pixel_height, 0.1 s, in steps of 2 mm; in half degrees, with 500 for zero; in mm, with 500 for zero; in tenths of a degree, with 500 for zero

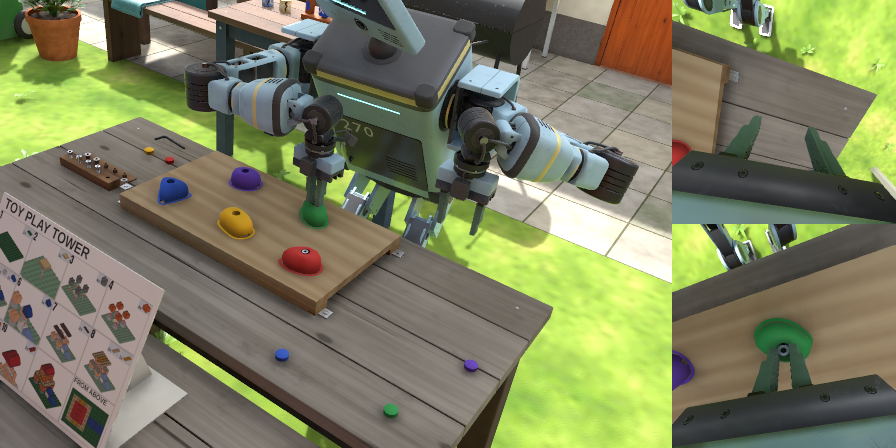R 28 794 1330, 0 100 0, 76 0 -65, 15. L 321 729 1172, 0 100 0, 86 0 -51, 62. Base. Camera 1684, 5 54 84, 100 -9 0

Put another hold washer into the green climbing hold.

R314198444500505500496 L457221478 B500500500
